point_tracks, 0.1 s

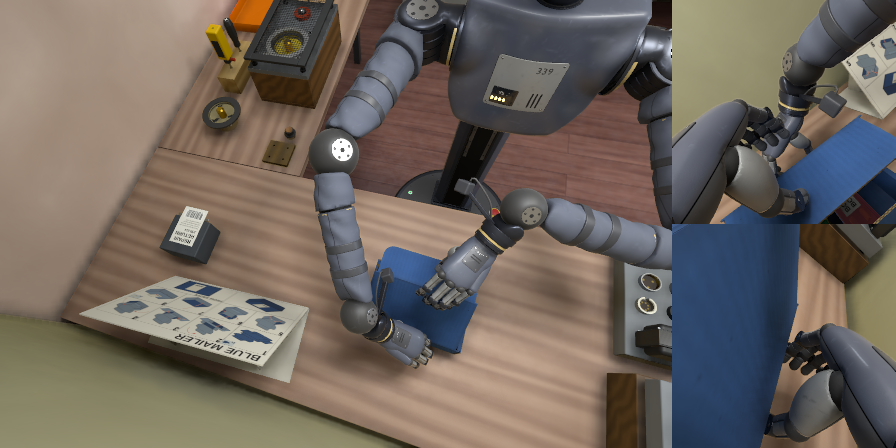R 168 276 807, 12 39 91, 90 35 -27, 60, tips 15 9 124, 21 84 126, 4 84 125, -13 84 121, -28 87 109. L 199 117 698, -28 45 85, 59 -61 53, 60, tips 15 -9 124, 21 -84 126, 4 -84 125, -13 -85 121, -28 -86 109. Base. Camera 929, -11 -39 -91
0: (409.1, 333.4, 0.697)
1: (389.7, 331.0, 0.818)
2: (421.4, 345.7, 0.796)
3: (0.015, 0.009, 0.124)
4: (0.021, 0.084, 0.126)
5: (0.004, 0.084, 0.125)
6: (-0.013, 0.084, 0.121)
7: (-0.028, 0.087, 0.109)
10: (466.2, 258.2, 0.597)
11: (439.0, 266.3, 0.719)
12: (422.1, 293.2, 0.677)
13: (0.015, -0.009, 0.124)
14: (0.021, -0.084, 0.126)
15: (0.004, -0.084, 0.125)
16: (-0.013, -0.085, 0.121)
17: (-0.028, -0.086, 0.109)
base: (0.000, 0.000, 0.000)

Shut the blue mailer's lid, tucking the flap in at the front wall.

0: (409.1, 333.4, 0.698)
1: (389.6, 330.9, 0.818)
2: (421.4, 345.7, 0.796)
4: (0.021, 0.083, 0.126)
6: (-0.013, 0.085, 0.121)
10: (465.9, 258.1, 0.597)
11: (438.9, 266.1, 0.720)
12: (421.8, 293.3, 0.678)
13: (0.014, -0.009, 0.124)
14: (0.021, -0.085, 0.126)
15: (0.004, -0.083, 0.125)
